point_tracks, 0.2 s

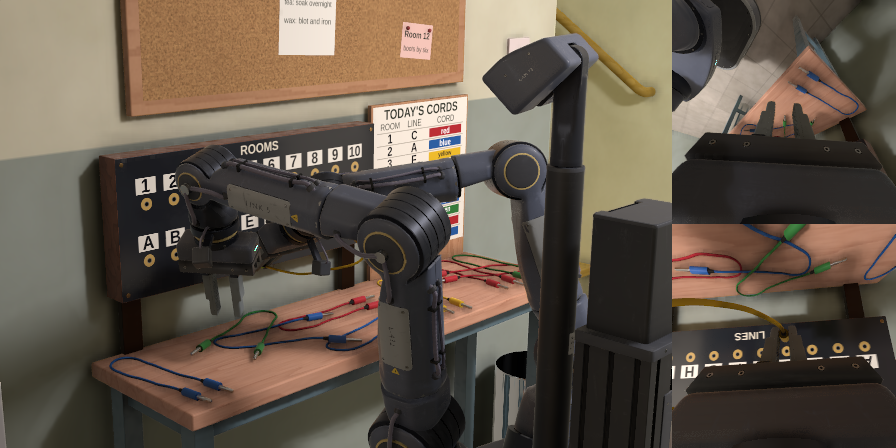R -133 70 1700, -53 49 69, -72 17 -67, 12. L -164 123 1431, 6 85 52, -98 -4 18, 25. Base. Camera 630, 0 -97 -24
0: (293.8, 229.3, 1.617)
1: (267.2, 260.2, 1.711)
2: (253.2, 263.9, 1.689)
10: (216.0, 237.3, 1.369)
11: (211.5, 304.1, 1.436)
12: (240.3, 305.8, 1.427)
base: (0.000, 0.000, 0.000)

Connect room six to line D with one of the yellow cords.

0: (291.9, 220.4, 1.619)
1: (263.3, 253.7, 1.708)
2: (254.6, 255.8, 1.694)
10: (216.0, 237.3, 1.369)
11: (211.5, 304.0, 1.436)
12: (240.3, 305.8, 1.427)
